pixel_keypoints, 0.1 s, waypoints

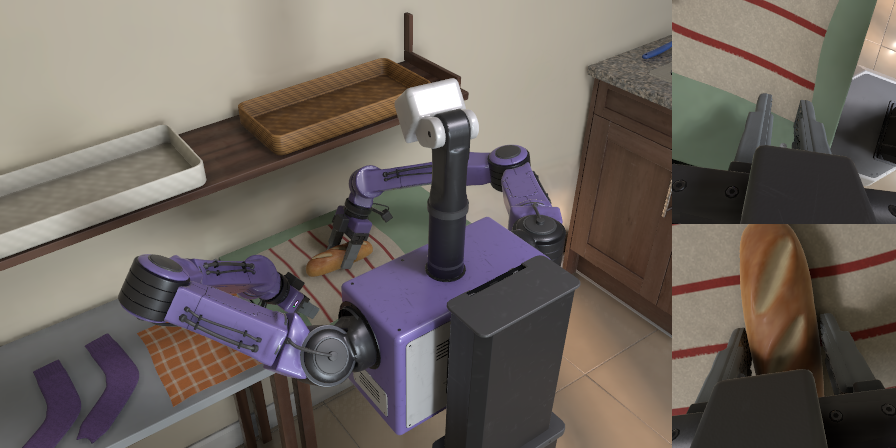R 9 82 1762, -32 87 36, -52 -48 70, 61. L -64 191 1577, 49 40 78, 66 41 -63, 22. Base. Camera 1135, -6 -80 -59

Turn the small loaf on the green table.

R518485500514563495492531505 L441599500477631500465617500
